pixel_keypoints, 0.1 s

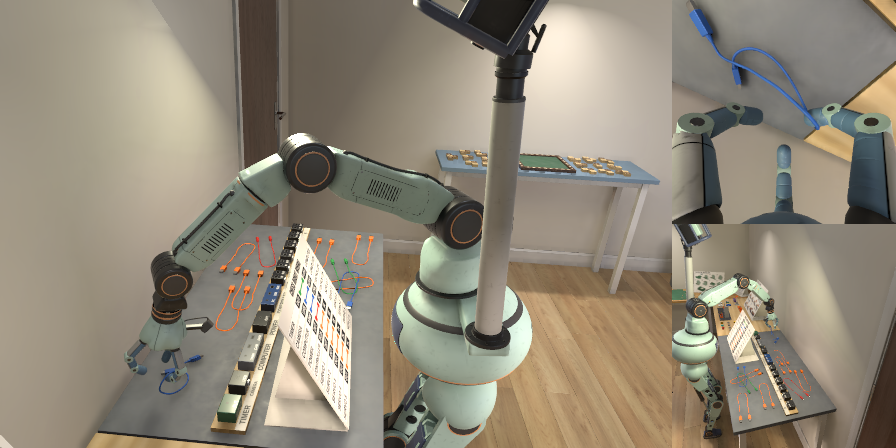R -388 321 1094, -24 88 41, -9 40 -91, 50, tips 0 -34 137, 28 16 136, -28 16 136. Base. Camera 843, 4 -91 -41

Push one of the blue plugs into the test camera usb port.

R330648502332695504318730499t500498501i503502502m497502501 B500500500
